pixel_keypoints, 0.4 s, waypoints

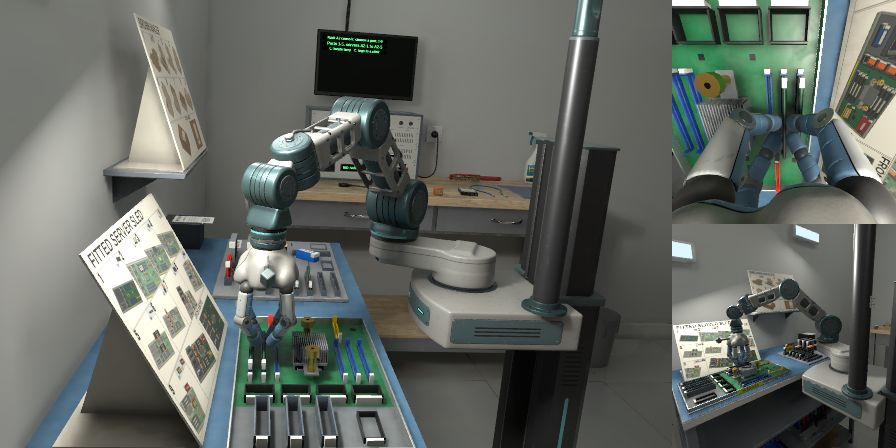R -123 191 1049, -6 97 22, -78 -19 60, 16, tips 0 -17 157, 17 0 157, 0 17 157, -17 0 157. Base. Camera 486, 7 -97 -22

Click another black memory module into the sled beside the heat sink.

R438528534444630532427621534t500500500i500500500m500500500r500500500 B500500500
